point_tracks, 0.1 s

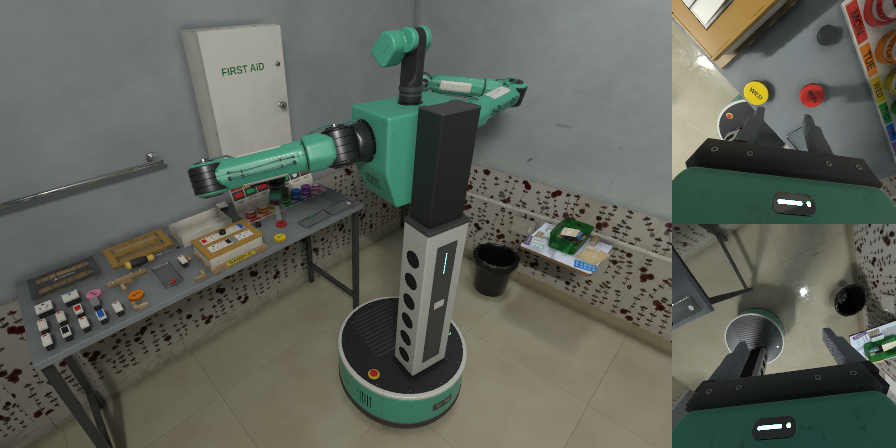R 384 -440 1690, 3 85 53, 87 -28 40, 110. L -230 -44 1517, 5 85 53, 5 -53 85, 56. Base. Camera 1605, -3 -85 -53
0: (420.3, 101.3, 1.627)
1: (406.8, 130.4, 1.664)
2: (428.8, 125.3, 1.716)
10: (275.7, 186.3, 1.453)
11: (281.2, 207.8, 1.549)
12: (277.8, 217.1, 1.484)
base: (0.000, 0.000, 0.000)

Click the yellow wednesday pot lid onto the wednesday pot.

0: (420.3, 101.3, 1.627)
1: (406.8, 130.4, 1.665)
2: (428.8, 125.3, 1.716)
10: (273.6, 194.0, 1.424)
11: (279.3, 215.5, 1.520)
12: (275.8, 225.3, 1.455)
